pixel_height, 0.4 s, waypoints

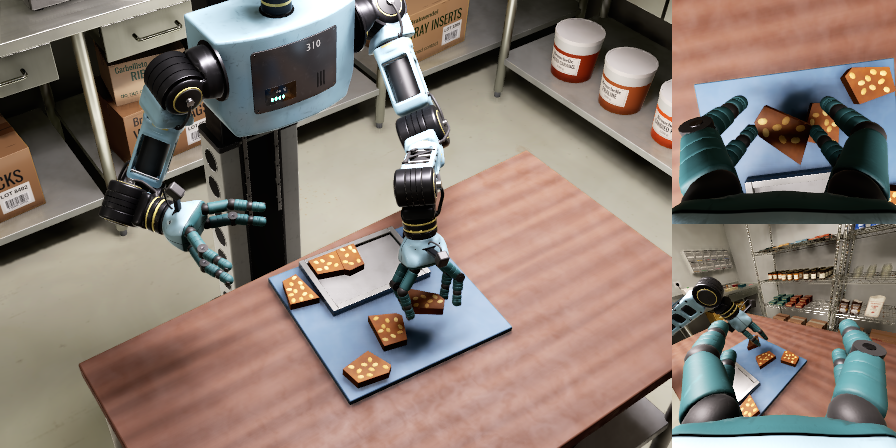R -148 968 977, 94 7 -34, -35 10 -93, 112, tips 19 -66 131, 19 66 131, -19 66 131, -19 -66 131. L 175 1143 1002, 15 91 -39, -94 0 -35, 75, tips 19 45 131, 19 -46 131, -19 -38 131, -19 38 131. Base. Camera 1236, 0 69 73, 100 -1 0

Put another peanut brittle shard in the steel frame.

R241241268500500500500 L408280094501539500501t500499500i500500500m500508499r500492499 B500500500
